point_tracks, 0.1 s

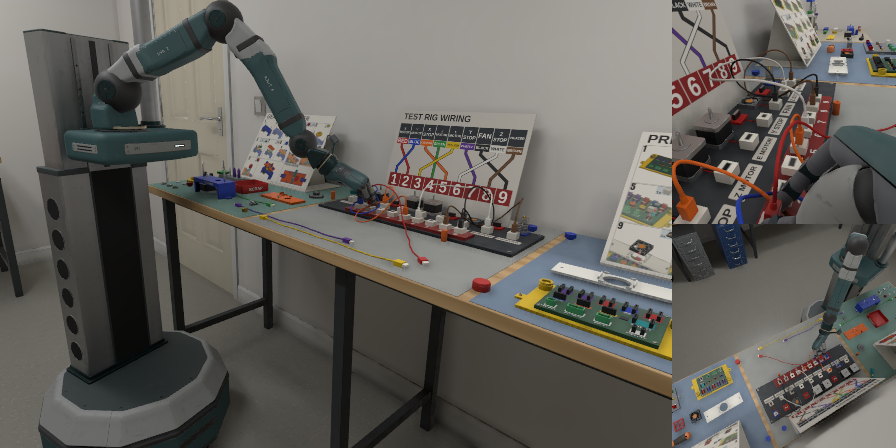R 89 -70 1158, 44 60 66, 67 27 -69, 1, tips 15 39 125, 15 65 126, 7 45 63. Base. Camera 297, 3 -96 -27
0: (348.6, 168.7, 1.078)
1: (363.7, 197.3, 1.165)
2: (369.0, 199.0, 1.151)
3: (0.015, 0.039, 0.125)
4: (0.015, 0.065, 0.126)
5: (0.007, 0.045, 0.063)
base: (0.000, 0.000, 0.000)

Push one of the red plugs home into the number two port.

0: (348.6, 169.8, 1.080)
1: (363.6, 198.4, 1.167)
2: (368.8, 200.1, 1.153)
3: (0.017, 0.056, 0.119)
4: (0.018, 0.048, 0.121)
